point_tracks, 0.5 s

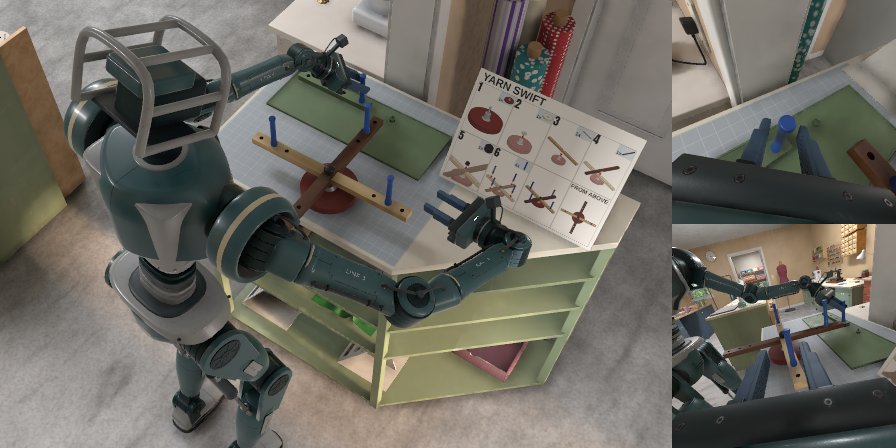R 223 -49 1772, -75 -49 45, 66 -61 44, 38. L 71 -377 2130, 76 21 61, 23 79 -56, 34. Base. Camera 1598, 1 -58 -81
0: (479.2, 227.5, 1.718)
1: (426.8, 208.9, 1.759)
2: (442.6, 193.4, 1.784)
10: (327.3, 68.0, 2.056)
11: (364.1, 89.8, 2.114)
12: (359.0, 75.8, 2.145)
base: (0.000, 0.000, 0.000)

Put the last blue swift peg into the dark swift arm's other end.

0: (479.2, 227.5, 1.718)
1: (426.7, 208.8, 1.759)
2: (442.5, 193.3, 1.784)
10: (328.9, 68.9, 2.061)
11: (364.7, 87.8, 2.124)
12: (361.7, 79.6, 2.143)
